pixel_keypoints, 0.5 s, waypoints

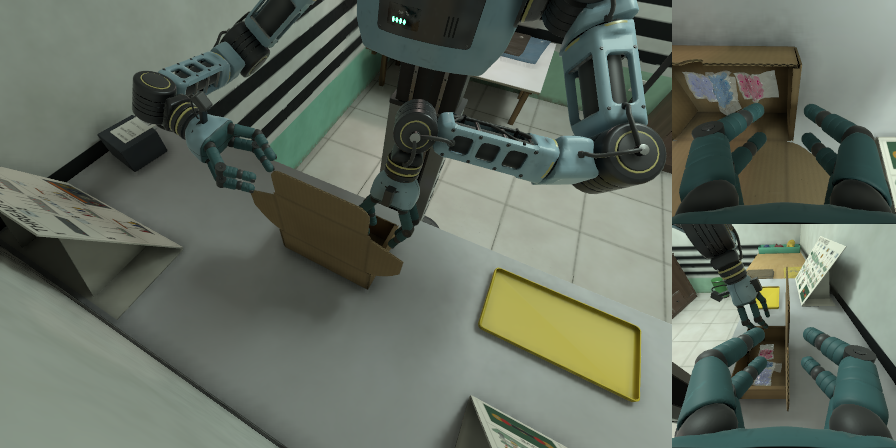R -137 -94 568, 82 57 1, -49 72 -49, 39, tips 18 -28 131, 19 28 131, -19 28 131, -19 -28 132. L 94 13 647, -14 75 65, 87 41 -29, 41, tips 18 28 131, 19 -29 131, -19 -28 131, -19 29 131. Base. Camera 653, -1 -57 -82

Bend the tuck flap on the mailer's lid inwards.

R366360500433402502410437498t500500500i500501500m500500500r500500500 L569434507564520499539503497t500500500i500500500m500499500r500500500 B500500500
